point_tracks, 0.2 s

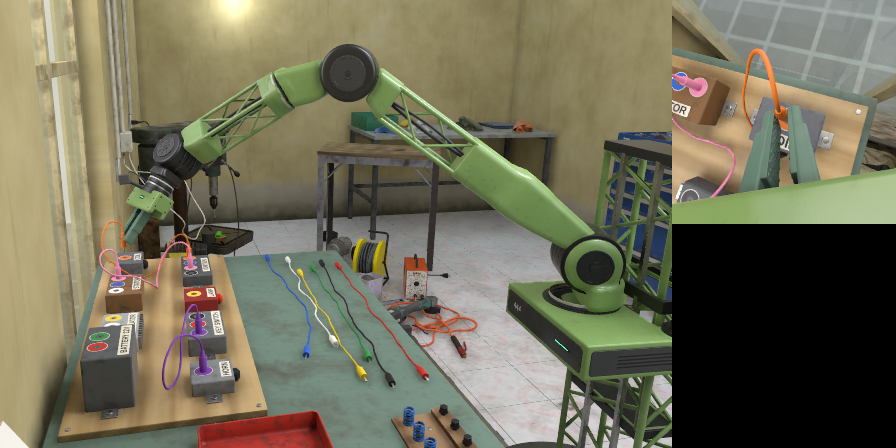R -494 45 1420, -47 85 -22, -71 -21 67, 10. Base. Camera 1374, 2 -96 -27
0: (150.3, 198.7, 1.447)
1: (125.8, 243.8, 1.410)
2: (119.6, 240.8, 1.430)
base: (0.000, 0.000, 0.000)

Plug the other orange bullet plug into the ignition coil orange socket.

0: (150.3, 199.6, 1.448)
1: (124.8, 244.2, 1.414)
2: (120.7, 242.2, 1.428)
